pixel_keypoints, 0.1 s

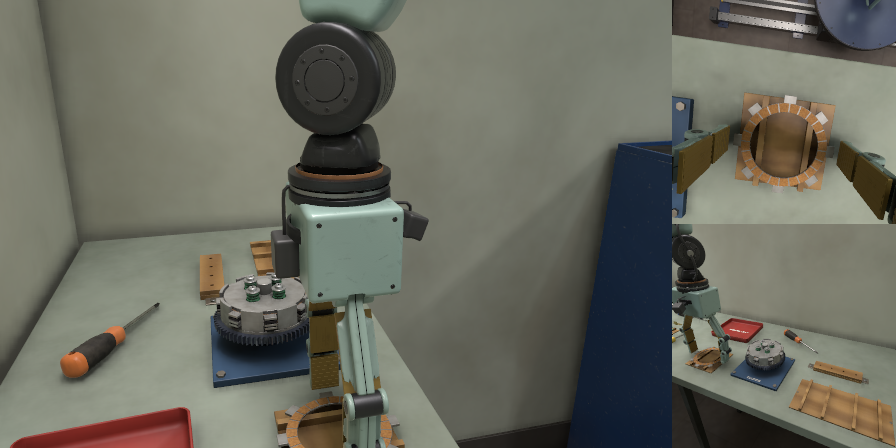R 4 199 548, 1 95 32, 24 31 -92, 138. Base. Camera 395, 0 -95 -32

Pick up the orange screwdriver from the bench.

R503625497 B500500500
